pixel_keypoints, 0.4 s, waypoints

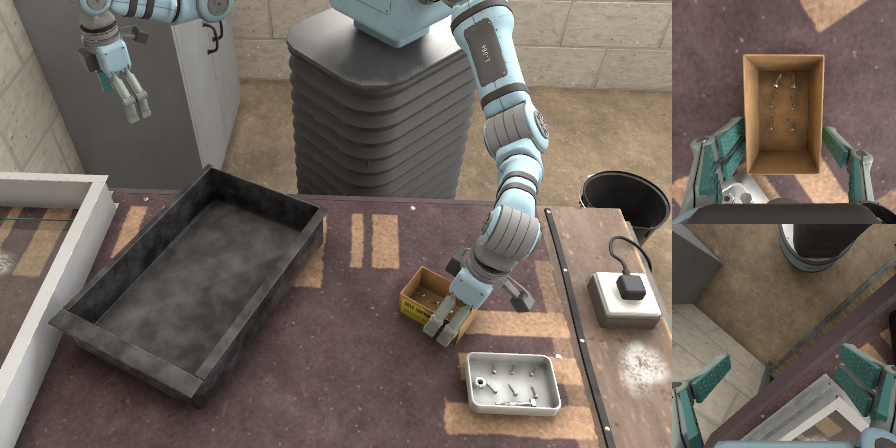R -429 -241 1167, 0 68 73, 67 54 -50, 120. L 193 144 950, -17 58 80, 59 -59 55, 94. Camera 1625, 0 -68 -73

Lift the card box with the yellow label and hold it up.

R271241500 L642573501628603493602657508
